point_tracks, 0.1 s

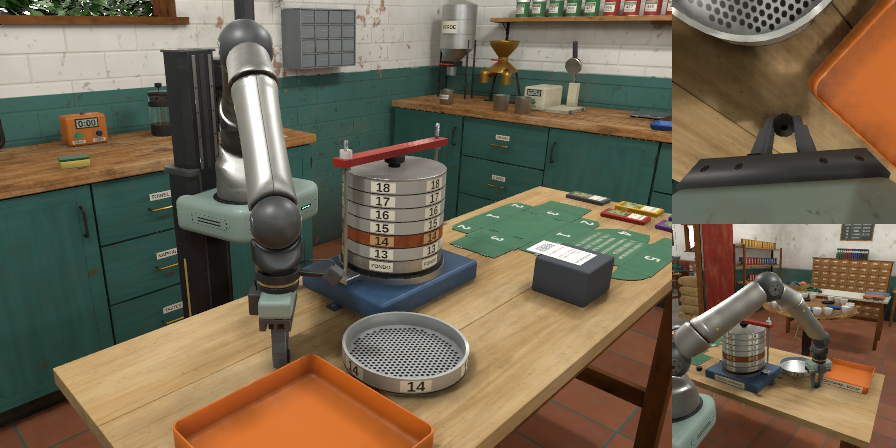R -88 208 888, 0 94 34, -2 34 -94, 26. Base. Camera 512, 0 -94 -34
0: (277.5, 285.1, 0.847)
1: (281.8, 344.8, 0.910)
2: (278.5, 360.9, 0.866)
base: (0.000, 0.000, 0.000)

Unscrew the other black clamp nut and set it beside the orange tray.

0: (277.5, 285.7, 0.847)
1: (282.5, 342.1, 0.919)
2: (277.8, 365.2, 0.857)
